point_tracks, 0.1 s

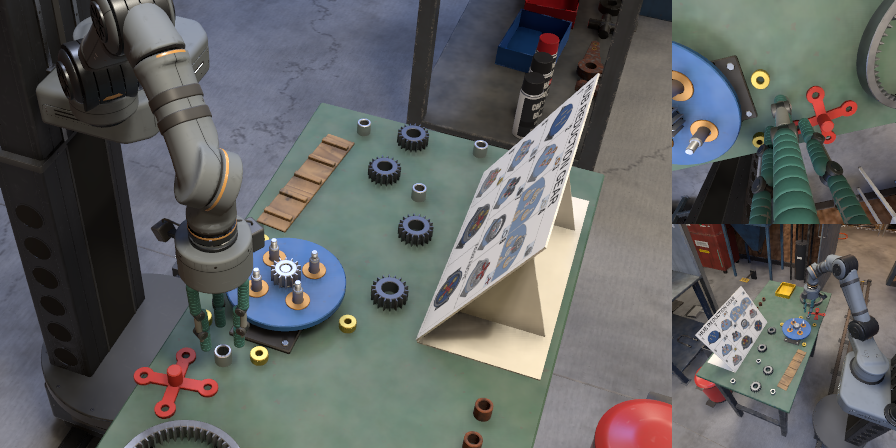R -164 156 1369, -3 72 70, 17 69 -70, 38. Base. Camera 1135, 3 -72 -70
0: (215.8, 274.9, 1.286)
1: (219.1, 316.2, 1.390)
2: (222.5, 347.6, 1.349)
base: (0.000, 0.000, 0.000)

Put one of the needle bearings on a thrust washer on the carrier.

0: (216.2, 276.7, 1.290)
1: (219.4, 318.0, 1.394)
2: (222.7, 349.2, 1.353)
